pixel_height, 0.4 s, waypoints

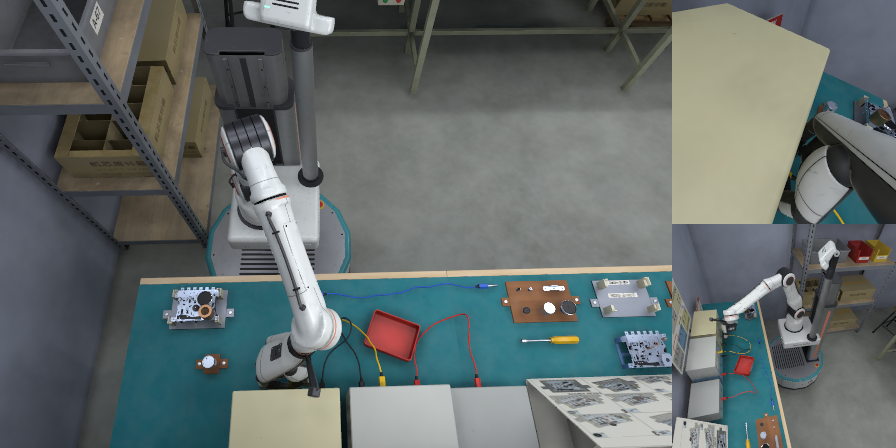R -95 1135 103, 24 94 -24, -97 24 -5, 0, tips 23 52 155, 27 78 157, 9 64 89, -15 61 79, -32 60 72. Base. Camera 1164, 1 90 44, 100 -1 0

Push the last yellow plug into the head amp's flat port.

R291391030500500500500t505518491i503482489m500500501r500500500l501500500
